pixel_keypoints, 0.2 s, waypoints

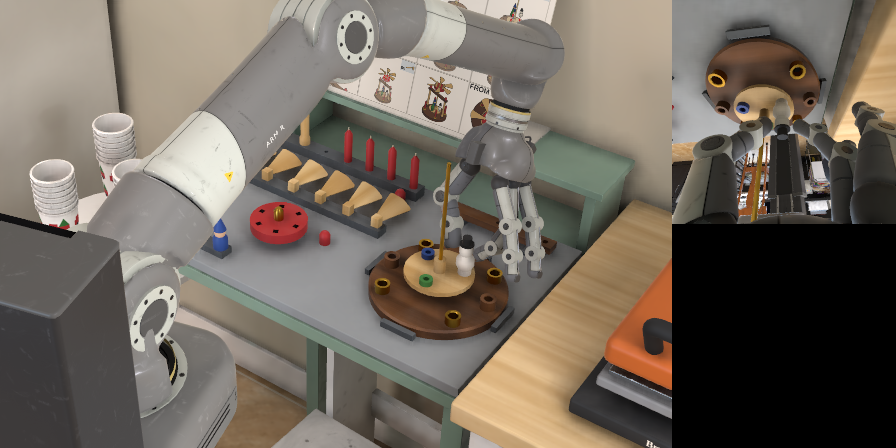R 195 25 1619, -25 93 27, 72 37 -59, 27, tips 0 -28 176, 30 97 176, 0 22 178, -30 97 176. Camera 1095, 2 -81 -59

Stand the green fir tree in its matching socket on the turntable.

R656387492611491497653519487t500488500i500521487m500516501r500517490
